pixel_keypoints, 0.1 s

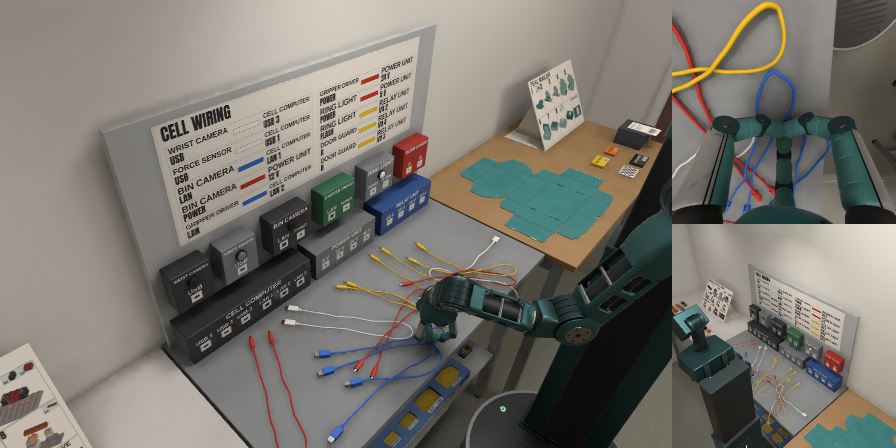R 240 290 1200, -2 80 60, 15 60 -79, 0, tips 0 -6 137, 6 3 137, -7 4 139. Base. Camera 976, 1 -79 -61

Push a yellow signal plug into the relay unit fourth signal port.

R602622506593665505596674505t500492504i505503504m497502502 B500500500
